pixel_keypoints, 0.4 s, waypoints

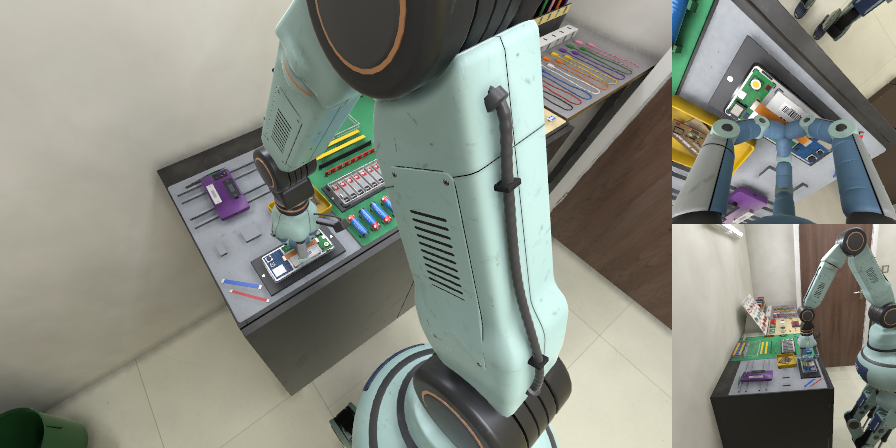R -76 50 706, 0 58 82, -71 58 -40, 0, tips 0 -7 134, 7 4 134, -7 4 134. Camera 643, 0 -57 -82

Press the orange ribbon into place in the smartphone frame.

R459489516468533513461542514t500504498i496497497m504498497
